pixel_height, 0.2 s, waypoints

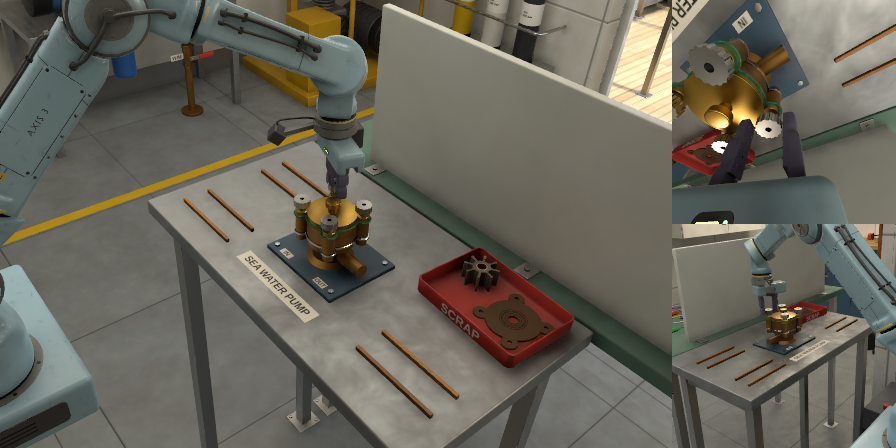R 20 599 917, 0 100 0, -34 0 94, 35. Base. Camera 717, 3 60 80, 100 -4 0

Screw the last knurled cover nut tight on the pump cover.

R328178118500443500500 B500500500
